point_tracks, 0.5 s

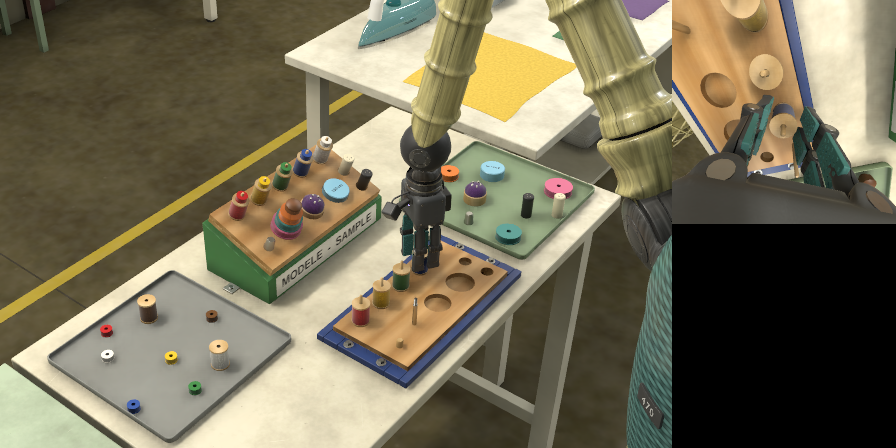R 155 53 1837, 1 80 60, -32 -56 76, 38. Base. Camera 1204, 0 -80 -60
0: (421.9, 198.3, 1.765)
1: (425.4, 261.0, 1.815)
2: (413.3, 242.4, 1.859)
base: (0.000, 0.000, 0.000)

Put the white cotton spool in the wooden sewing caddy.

0: (403.5, 182.4, 1.716)
1: (407.5, 247.3, 1.766)
2: (395.4, 228.5, 1.810)
base: (0.000, 0.000, 0.001)
